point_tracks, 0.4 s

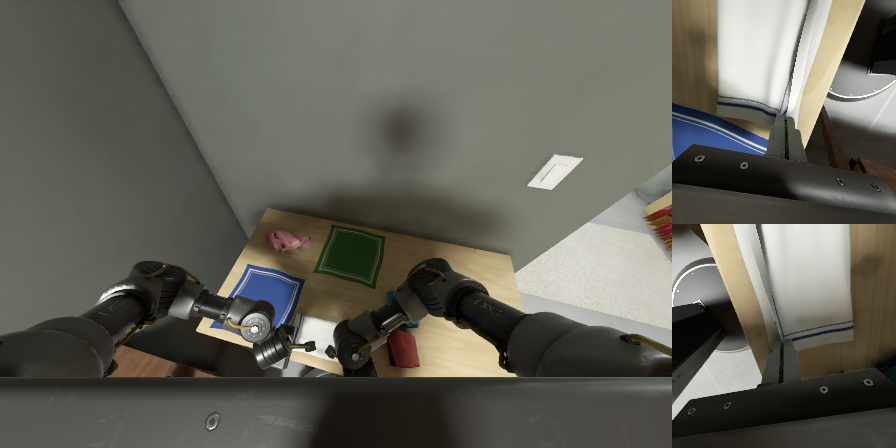R 67 440 711, 5 44 90, 24 -88 42, 2. L -148 399 742, 5 45 89, -23 87 -42, 2. Base. Head 0 52. Camera 1631, 0 -61 -79
0: (357.8, 366.5, 0.604)
1: (355.4, 365.5, 0.707)
2: (356.8, 357.5, 0.716)
10: (280.8, 344.9, 0.635)
11: (289.3, 347.1, 0.738)
12: (291.4, 339.8, 0.747)
base: (0.000, 0.000, 0.000)
head: (0.000, 0.909)

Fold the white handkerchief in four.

0: (357.7, 367.5, 0.603)
1: (355.1, 369.1, 0.702)
2: (357.4, 356.1, 0.718)
10: (279.5, 347.5, 0.632)
11: (287.7, 351.1, 0.733)
12: (290.9, 340.1, 0.747)
